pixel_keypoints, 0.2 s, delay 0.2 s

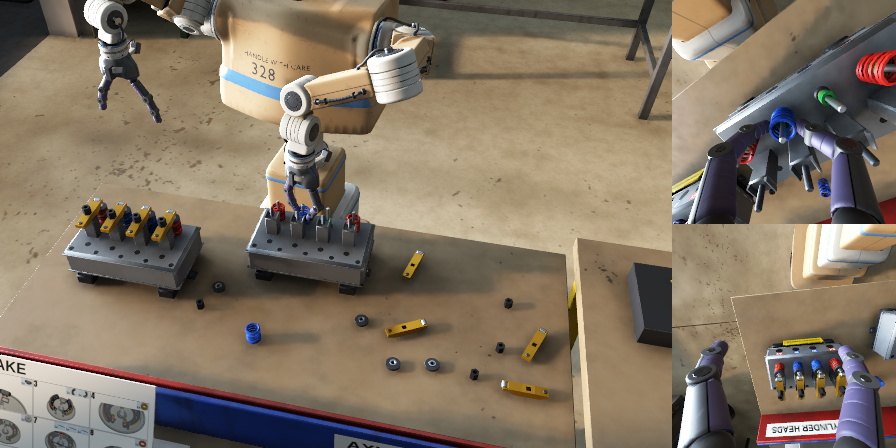R -480 -264 1514, -1 73 68, 94 24 -25, 126, tips 0 -74 146, 0 74 147. L -75 -29 1515, -1 73 68, 74 46 -49, 25, tips 0 20 146, 0 -22 146. Base. Camera 1142, 1 -73 -68

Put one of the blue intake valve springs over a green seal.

R283261500268321500321339500t500500500i500500500 L465421500475489499459474501t500504500i500497500 B500500500
